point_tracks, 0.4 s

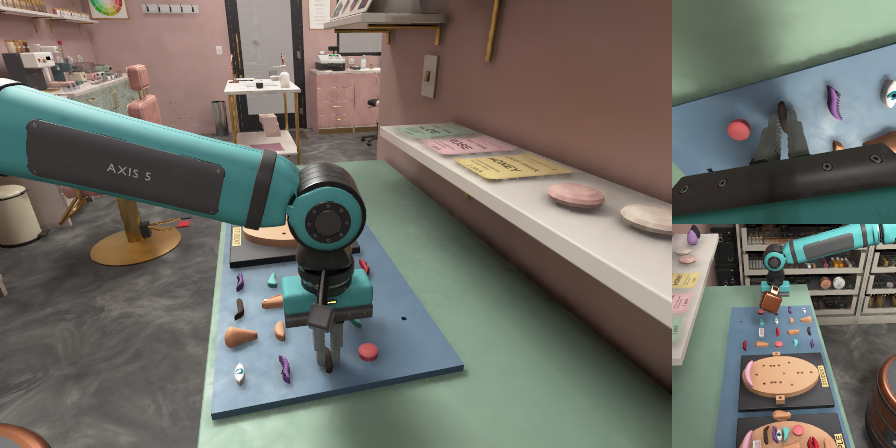R -11 181 525, 1 90 44, -98 8 -16, 9. Camera 418, -1 -90 -43
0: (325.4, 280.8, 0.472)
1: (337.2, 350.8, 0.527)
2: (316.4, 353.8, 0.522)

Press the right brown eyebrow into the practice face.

0: (324.2, 255.1, 0.464)
1: (333.2, 329.3, 0.518)
2: (318.5, 331.3, 0.515)
